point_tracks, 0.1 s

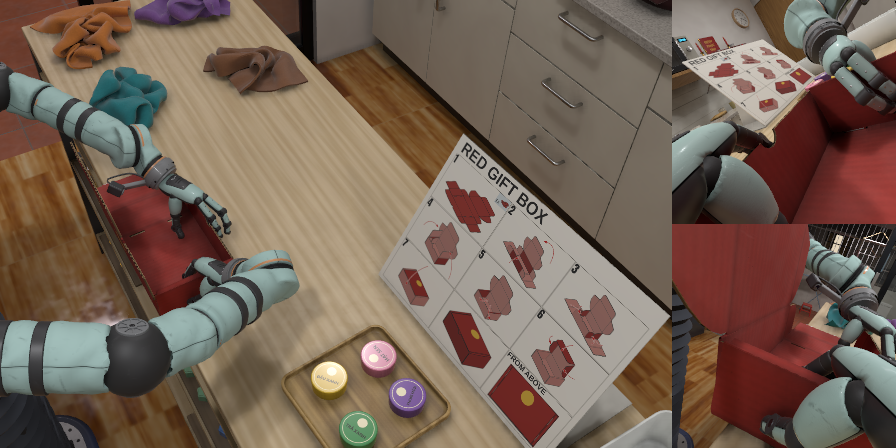R -247 124 1268, -52 65 55, -49 -75 43, 6, tips 14 33 103, 16 49 104, 4 53 103. L -247 16 1368, 24 90 37, -90 7 42, 77, tips 13 4 102, 17 -81 106, 4 -90 105. Base. Camera 1897, 0 -68 -74
0: (219.8, 251.6, 1.202)
1: (192.3, 302.6, 1.263)
2: (186.1, 290.5, 1.274)
3: (0.014, 0.033, 0.103)
4: (0.016, 0.049, 0.104)
5: (0.004, 0.053, 0.103)
10: (178.9, 171.1, 1.324)
11: (178.0, 233.4, 1.389)
12: (222.1, 230.0, 1.348)
13: (0.013, 0.004, 0.102)
14: (0.017, -0.081, 0.106)
15: (0.004, -0.090, 0.105)
base: (0.000, 0.000, 0.000)

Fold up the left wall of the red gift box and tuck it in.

0: (222.9, 252.6, 1.222)
1: (193.2, 304.0, 1.276)
2: (188.4, 295.0, 1.286)
3: (0.014, 0.050, 0.096)
4: (0.017, 0.039, 0.100)
5: (0.004, 0.054, 0.103)
10: (178.9, 176.6, 1.332)
11: (179.8, 238.7, 1.396)
12: (222.6, 234.5, 1.354)
13: (0.010, 0.004, 0.102)
14: (0.018, -0.079, 0.106)
